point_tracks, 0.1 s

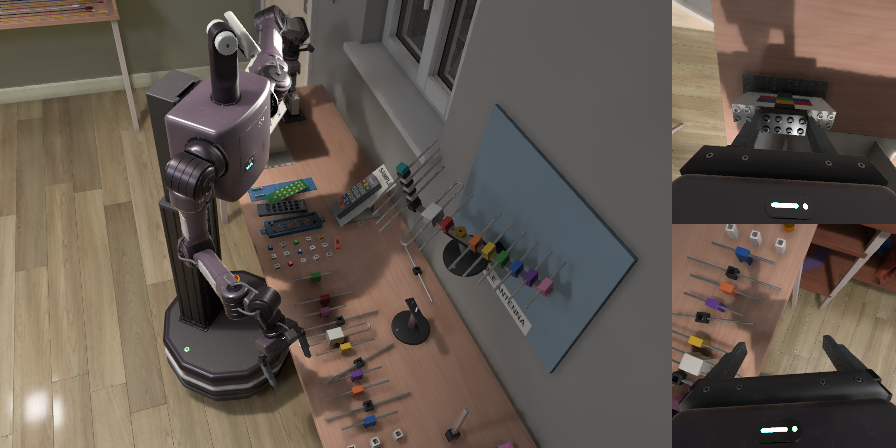R -120 375 1474, 27 86 43, -70 48 -53, 110. L -191 -585 2336, -9 68 73, 37 70 -61, 62. Base. Camera 1448, 9 -68 -73
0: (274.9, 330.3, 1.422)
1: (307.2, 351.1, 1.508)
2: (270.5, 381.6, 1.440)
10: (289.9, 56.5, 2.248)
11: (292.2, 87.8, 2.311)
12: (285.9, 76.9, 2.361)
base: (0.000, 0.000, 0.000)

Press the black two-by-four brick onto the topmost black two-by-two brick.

0: (275.1, 330.1, 1.423)
1: (307.4, 350.9, 1.509)
2: (270.6, 381.4, 1.440)
10: (289.7, 57.4, 2.251)
11: (291.6, 87.9, 2.317)
12: (286.1, 78.3, 2.361)
